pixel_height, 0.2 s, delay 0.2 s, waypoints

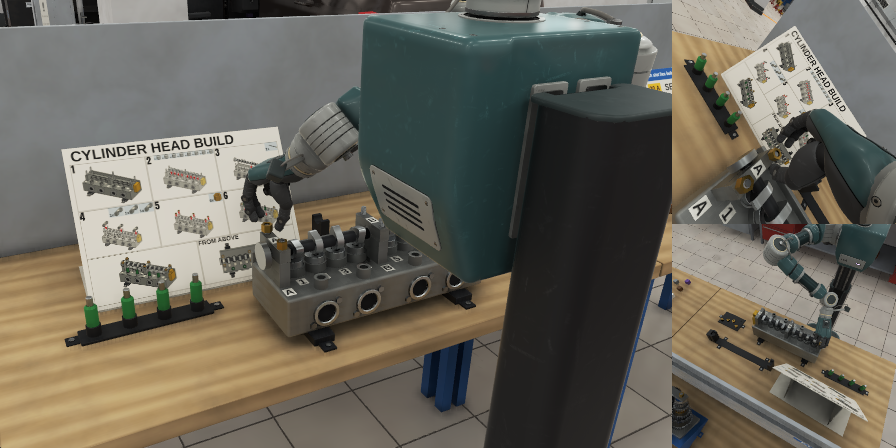R -104 452 1005, -5 98 19, -81 -15 56, 33, tips 15 23 124, 24 71 126, 6 71 126, -10 41 65, -21 39 59. Base. Camera 640, 1 42 91, 100 -3 0

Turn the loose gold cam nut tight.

R267218186483470494499t500501500i500500500m500501499r500501499l500500499 B500500499
